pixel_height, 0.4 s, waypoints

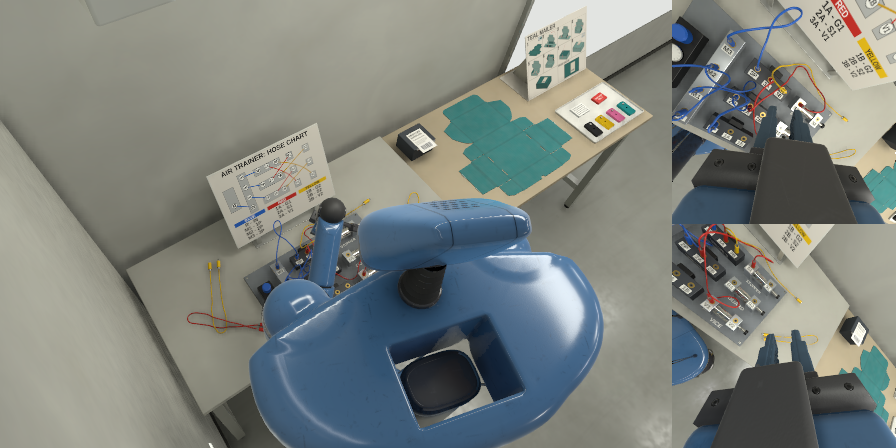R 316 1286 839, -47 74 48, 10 -50 86, 22. L -6 1356 827, -16 94 29, 42 -20 89, 22. Base. Camera 1586, 3 85 53, 100 -4 0

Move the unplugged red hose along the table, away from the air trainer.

R420216300500500500500 L271244248513492505500 B500500500
